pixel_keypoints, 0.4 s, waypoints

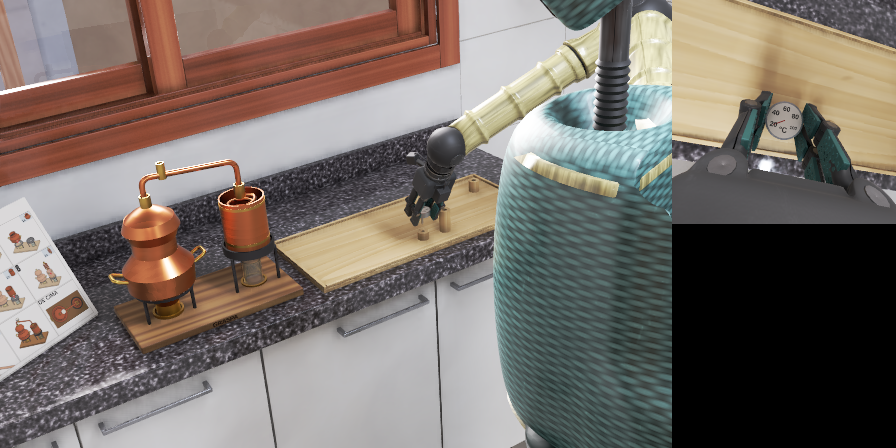R 204 -31 1998, -15 58 80, 89 -27 36, 41. Base. Camera 1896, -9 -89 -45

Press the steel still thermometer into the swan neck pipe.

R551386452530442455550433454 B500500500
